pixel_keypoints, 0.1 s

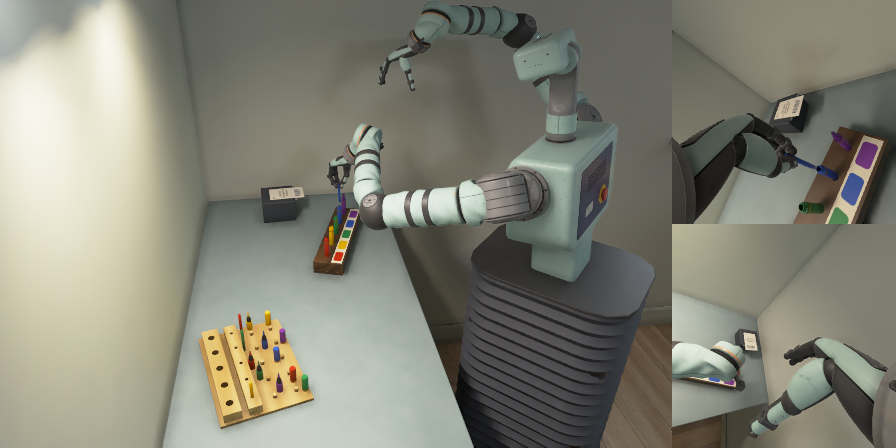R 165 -380 1493, 1 86 51, -78 -31 54, 81, tips 13 -10 103, 18 89 104, 3 90 105. L 11 -121 1688, -1 86 52, 84 29 -45, 0, tips 13 -35 104, 20 -47 105, 5 -47 105. Base. Camera 934, -2 -86 -51

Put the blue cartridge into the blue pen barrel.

R561223500 L506392503507447502499443504t500498500i500501500m500501500 B500500500
